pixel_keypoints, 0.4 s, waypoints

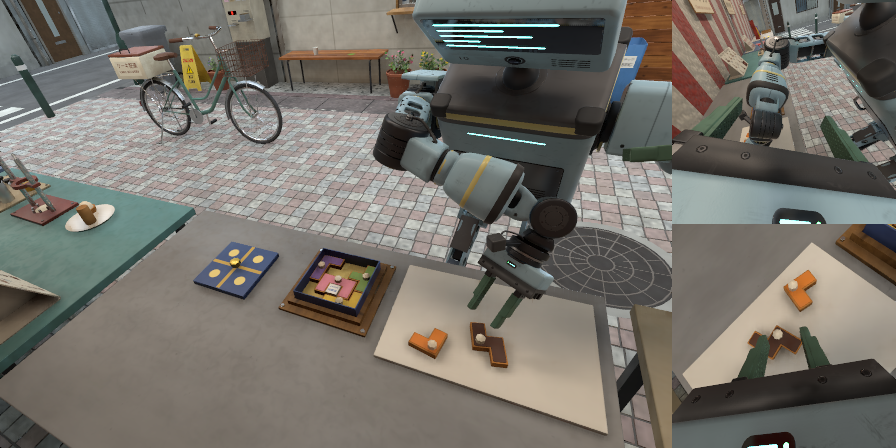R 283 167 671, -42 86 27, -51 -48 72, 44. L 472 -109 557, -82 -3 57, 56 -16 81, 110. Camera 651, -11 -79 -61

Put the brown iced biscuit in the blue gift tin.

R685568506666665501637632500 L885384500
